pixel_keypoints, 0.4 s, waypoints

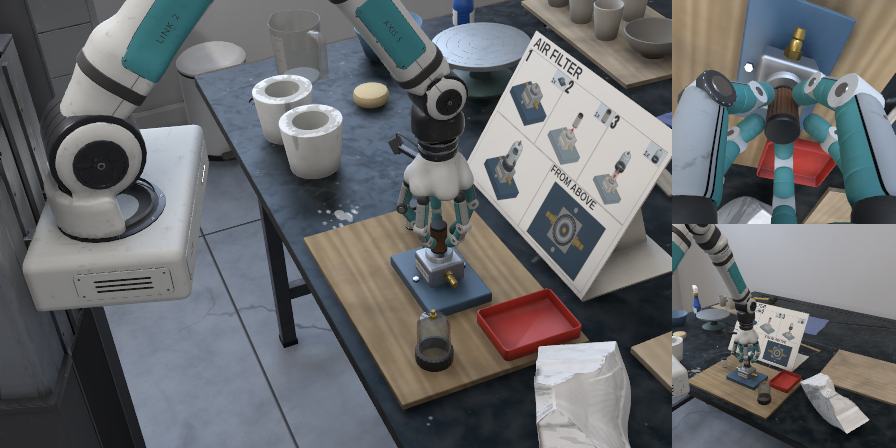R 164 11 1486, 8 80 59, 95 11 -28, 35, tips 0 -26 146, 24 -8 147, 15 21 147, -15 21 147, -24 -8 147. Camera 1825, -8 -80 -59

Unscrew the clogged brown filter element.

R600415500594499506609520494t500506501i495502500m497495500r503497500l506501500
